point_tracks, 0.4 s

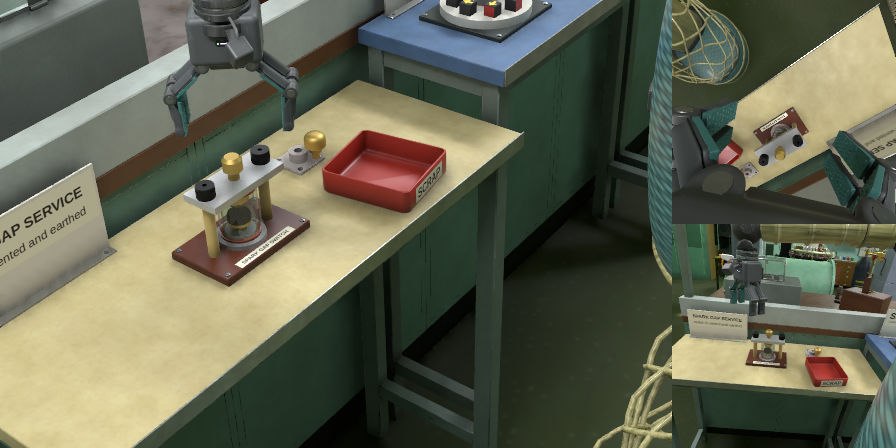R -118 -119 1324, 5 82 57, -100 5 2, 112. Base. Camera 918, -6 -82 -58
0: (224.2, 29.3, 1.255)
1: (290.9, 119.5, 1.323)
2: (179.6, 125.4, 1.325)
base: (0.000, 0.000, 0.000)

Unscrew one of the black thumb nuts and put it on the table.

0: (217.5, 23.2, 1.270)
1: (283.4, 114.3, 1.334)
2: (173.7, 117.2, 1.342)
